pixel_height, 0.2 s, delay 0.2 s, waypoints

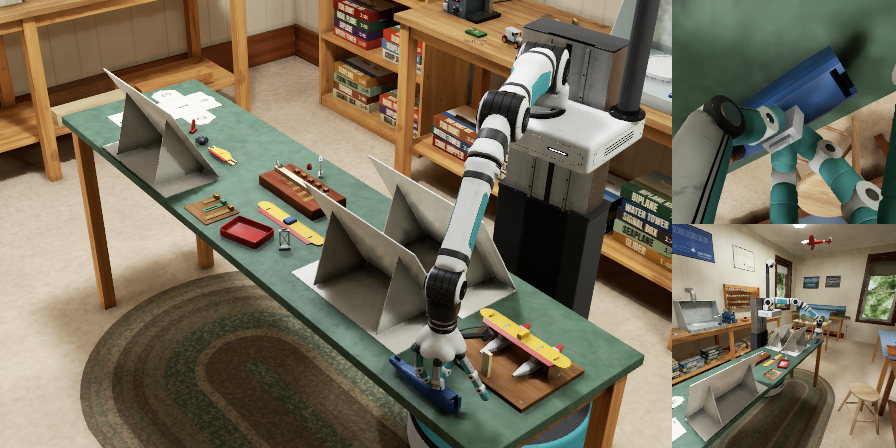R 224 1337 1505, 0 100 0, -75 1 -66, 5, tips 0 -11 145, 103 -34 137, 6 8 146, -6 9 146, -104 -34 137. Base. Camera 1395, 0 53 85, 100 0 0

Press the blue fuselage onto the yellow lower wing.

R437377063500500500501t500523483i497501502m488482485r513482485l508503505 B500501500
